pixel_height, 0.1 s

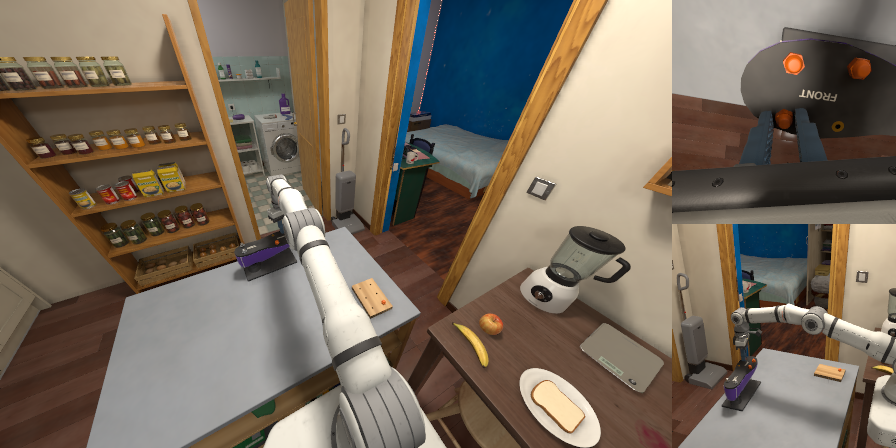R -232 638 793, 0 100 -1, -73 -1 -68, 21. Base. Camera 791, 0 61 79, 100 0 0

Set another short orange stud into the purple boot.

R284228153500500500509 B500500500
